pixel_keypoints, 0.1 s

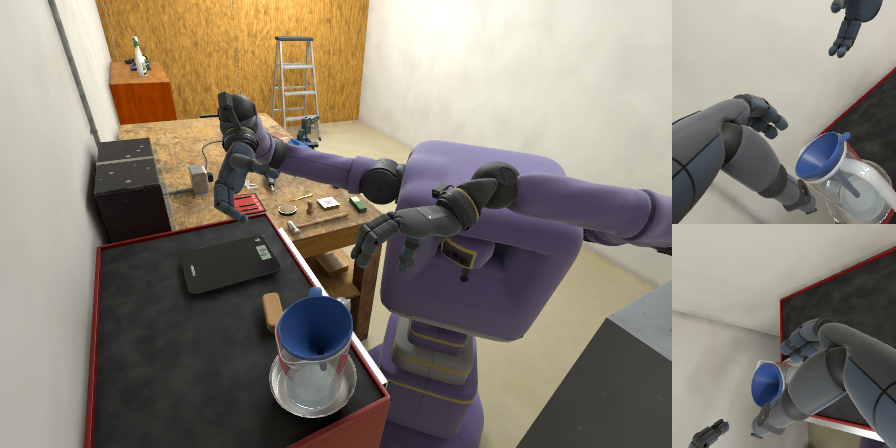R -136 -50 579, 70 54 -46, -63 78 -4, 76, tips 16 -6 106, 26 86 107, 7 86 107. L 72 56 526, -48 83 28, 77 25 58, 75, tips 17 5 106, 26 -86 106, 7 -86 106. Camera 589, 6 -84 -55

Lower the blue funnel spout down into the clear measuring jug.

R380405500437420500399489500t501499499i500500500m500500500 L607424492581538491540518496t500500500i500499501m500500501
